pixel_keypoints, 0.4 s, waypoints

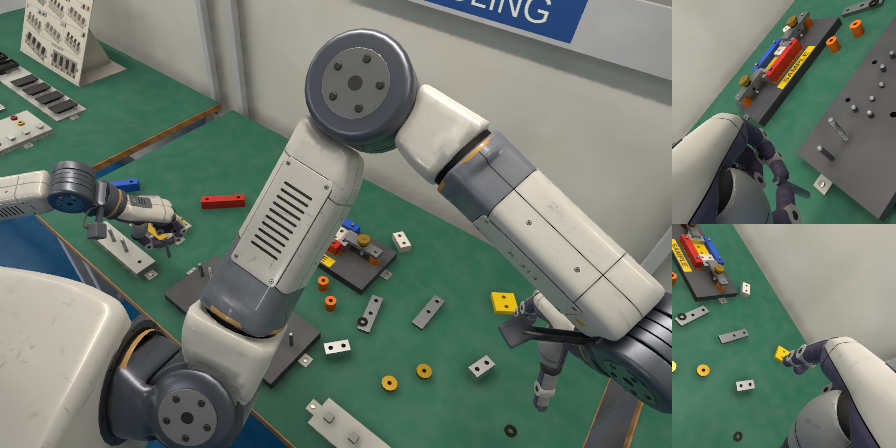R 246 164 571, -4 71 70, 13 -69 71, 96, tips 15 -12 123, 23 106 124, 6 106 125, -10 40 66, -21 39 60. L -354 44 958, 3 69 73, -90 34 -29, 0, tips 18 -36 106, 19 -55 108, 6 -45 63, -10 -43 56, -22 -42 51. Base. Camera 832, 4 -71 -70

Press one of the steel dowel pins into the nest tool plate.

R733609499703761500687636500t500500500i500500500m500500500r500500501l500500500 L388493439395558445405552445t501496498i501504498m500500500r500501500l500500500 B500500500
